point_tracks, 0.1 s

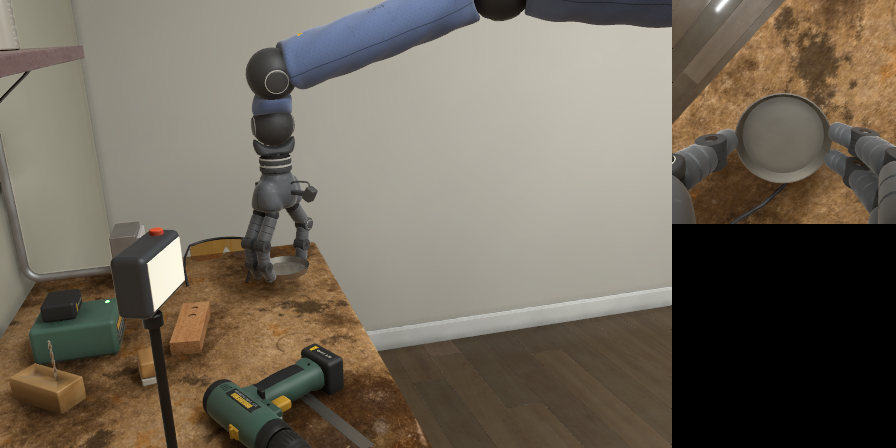R -104 71 1200, 4 95 30, -57 27 -78, 91, tips 0 -59 177, 15 54 178, -15 54 178. Camera 1393, -5 -95 -31
0: (277.2, 200.0, 1.164)
1: (299.1, 251.1, 1.243)
2: (262.6, 269.0, 1.157)
3: (0.000, -0.059, 0.177)
4: (0.015, 0.054, 0.178)
5: (-0.015, 0.054, 0.178)

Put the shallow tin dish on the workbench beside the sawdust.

0: (271.5, 206.1, 1.124)
1: (295.1, 260.1, 1.193)
2: (256.6, 275.3, 1.128)
3: (0.000, -0.046, 0.177)
4: (0.015, 0.044, 0.178)
5: (-0.015, 0.044, 0.178)
